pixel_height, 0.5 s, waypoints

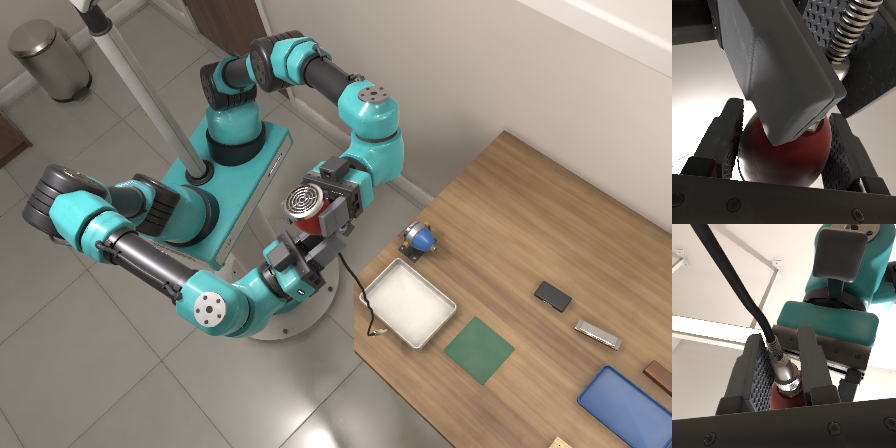R -141 800 410, 82 -25 52, -48 18 86, 24. L -162 734 412, -54 -33 -78, 84 -22 -49, 60. Camera 1396, -14 87 47, 99 16 0

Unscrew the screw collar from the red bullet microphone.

R328235593485425508500 L308215662500500500490
